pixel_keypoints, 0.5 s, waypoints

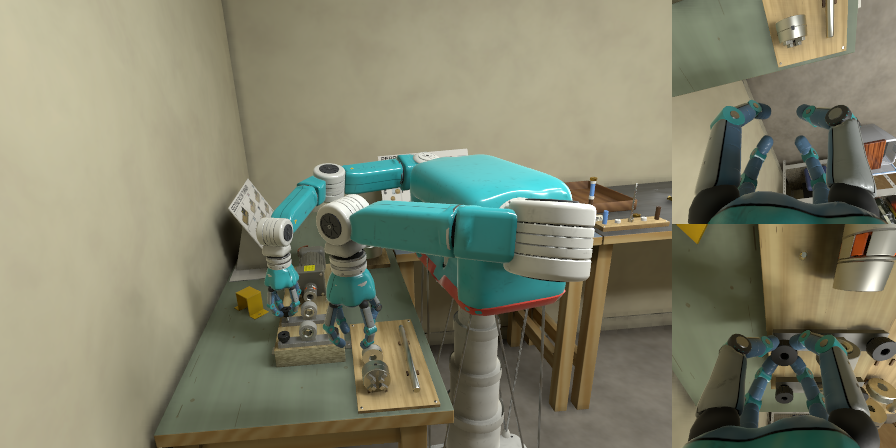R -128 219 1075, 8 94 33, 72 17 -67, 21, tips 0 -17 122, 17 0 122, 0 18 122, -18 0 122. L 32 193 734, 9 94 33, 83 -25 49, 42, tips 0 27 123, 28 0 123, 0 -27 123, -28 0 123. Base. Camera 634, -8 -94 -33

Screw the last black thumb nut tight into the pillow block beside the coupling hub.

R444562501446623496453628505t500515492i480498490m499478488r521498488 L512571500t500500500i500500500m500500500r500500500 B500500500
